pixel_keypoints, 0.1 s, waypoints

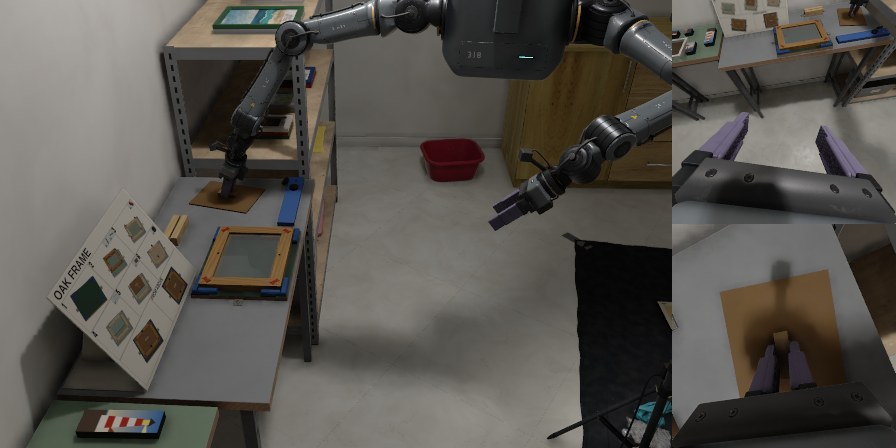R -360 -108 2066, -30 73 61, 31 -53 79, 18. L 372 -20 1434, -72 51 46, 32 -34 88, 94. Base. Camera 1061, -2 -83 -56

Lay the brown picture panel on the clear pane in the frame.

R397399495388444498391440491 L705444500 B500500500
